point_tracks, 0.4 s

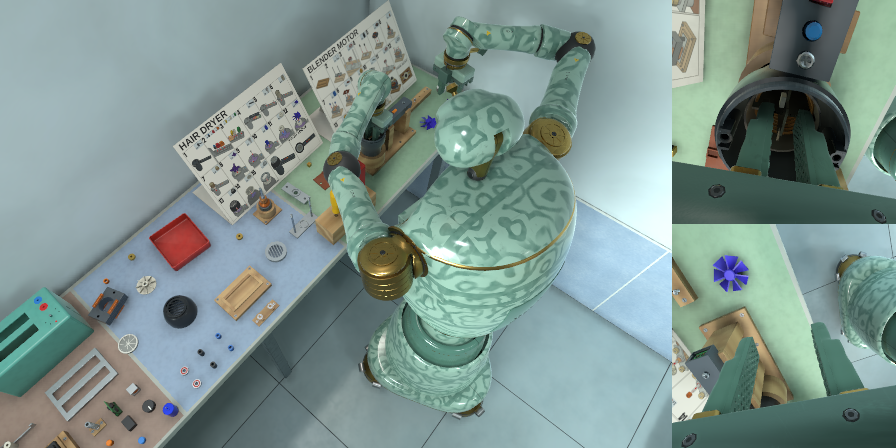R 334 -385 1383, 4 51 86, 63 65 -42, 44. L 111 -272 1442, 3 50 86, 75 56 -36, 18. Base. Camera 2029, -4 -50 -86
0: (454.2, 61.4, 1.280)
1: (439.2, 88.3, 1.397)
2: (454.9, 99.8, 1.370)
10: (372.2, 107.8, 1.338)
11: (375.6, 138.5, 1.435)
12: (366.2, 132.6, 1.449)
base: (0.000, 0.000, 0.000)

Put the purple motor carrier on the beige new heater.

0: (461.8, 53.0, 1.372)
1: (449.0, 77.7, 1.490)
2: (460.2, 90.3, 1.460)
10: (371.8, 91.3, 1.277)
11: (375.3, 124.6, 1.374)
12: (365.5, 118.5, 1.387)
